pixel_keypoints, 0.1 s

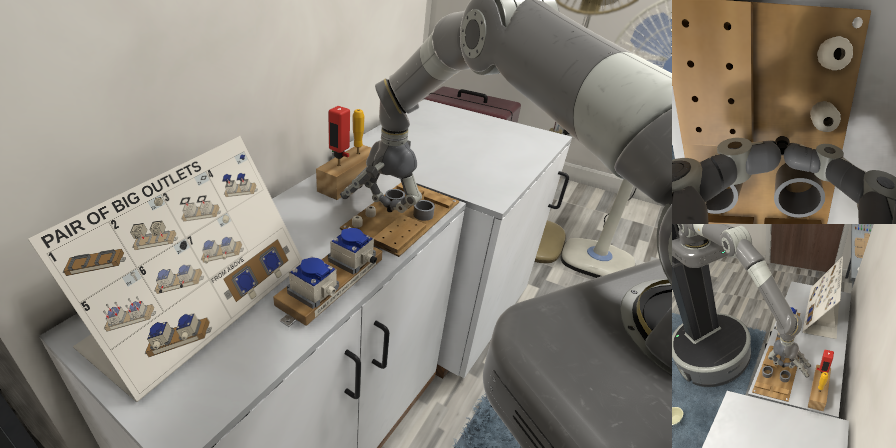R 131 -44 1165, 1 82 58, -78 -36 51, 2, tips 0 -15 158, 30 115 165, 0 10 160, -30 117 163. Base. Camera 674, -1 -81 -58

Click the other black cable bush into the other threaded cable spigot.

R556389477553461473548458470t500504499i500499501m500496498r500494504 B500500500
